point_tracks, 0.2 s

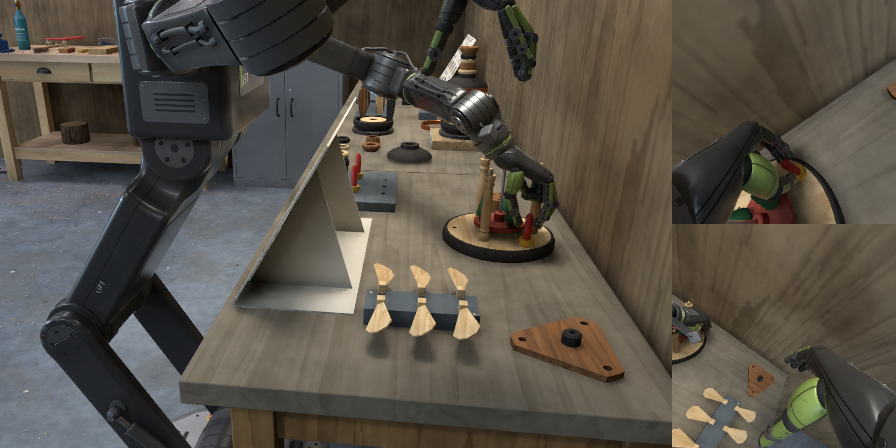R 179 -200 767, -1 93 36, 99 5 -11, 96, tips 15 -12 123, 21 106 124, 4 106 125, -13 107 122, -28 104 102. L 356 -9 1098, 4 96 27, -99 -1 15, 19, tips 14 -29 125, 24 -62 127, 6 -64 125, -10 -40 64, -22 -39 58. Base. Camera 464, 1 -93 -36
0: (483.3, -34.1, 0.723)
1: (428.2, 66.1, 0.773)
2: (519.9, 68.5, 0.761)
3: (0.015, -0.012, 0.123)
4: (0.021, 0.106, 0.124)
5: (0.004, 0.106, 0.125)
6: (-0.013, 0.107, 0.122)
7: (-0.028, 0.104, 0.102)
10: (531.5, 153.8, 1.065)
11: (517.0, 218.3, 1.101)
12: (538.9, 218.4, 1.095)
13: (0.014, -0.029, 0.125)
14: (0.024, -0.062, 0.127)
15: (0.006, -0.064, 0.125)
16: (-0.010, -0.040, 0.064)
17: (-0.022, -0.039, 0.058)
base: (0.000, 0.000, 0.000)

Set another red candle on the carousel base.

0: (483.0, -34.3, 0.723)
1: (428.1, 66.0, 0.773)
2: (519.8, 68.4, 0.761)
10: (531.4, 153.4, 1.065)
11: (514.8, 218.0, 1.101)
12: (541.1, 218.1, 1.094)
13: (0.014, -0.026, 0.125)
14: (0.024, -0.067, 0.125)
15: (0.006, -0.068, 0.125)
16: (-0.010, -0.040, 0.066)
17: (-0.021, -0.039, 0.059)
